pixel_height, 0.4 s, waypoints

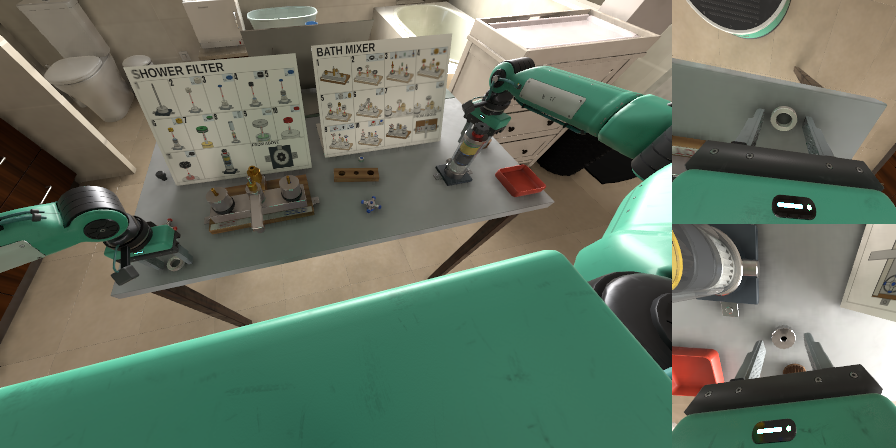R 444 488 619, 0 100 0, -47 0 88, 58. L -396 511 213, 0 100 1, -97 0 -24, 58. Base. Camera 525, 0 85 53, 100 0 0

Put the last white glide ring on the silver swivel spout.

R469144036 L173261011499500499460 B500500500
